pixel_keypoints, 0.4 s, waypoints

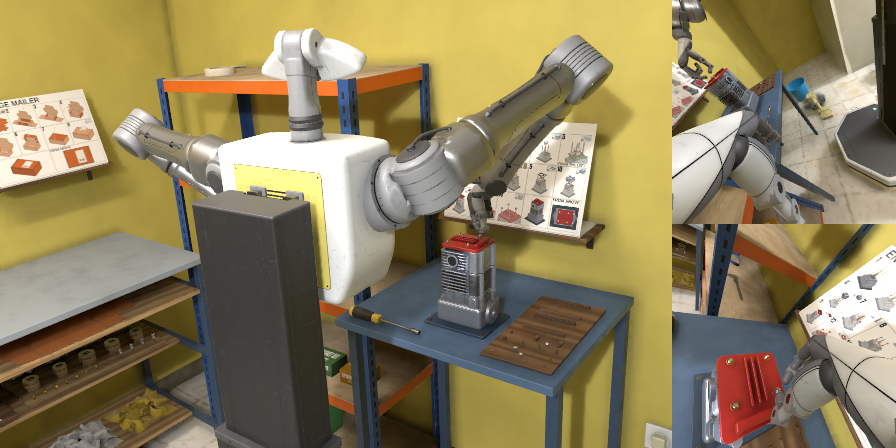R 377 19 1666, 13 97 21, -6 -21 98, 5, tips 17 36 123, 18 66 124, 7 47 80, -11 44 71. L -135 178 1747, 8 95 31, -93 -4 36, 74, tips 9 10 133, 16 -112 134, 6 -47 81, -11 -43 72. Base. Camera 817, -8 -95 -31

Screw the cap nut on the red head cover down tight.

R638442500646511498640508502t500501500i500500500m500500501r500500500 L446534500436593499465597501t500500500i500500500m500500500r500500500 B500500500
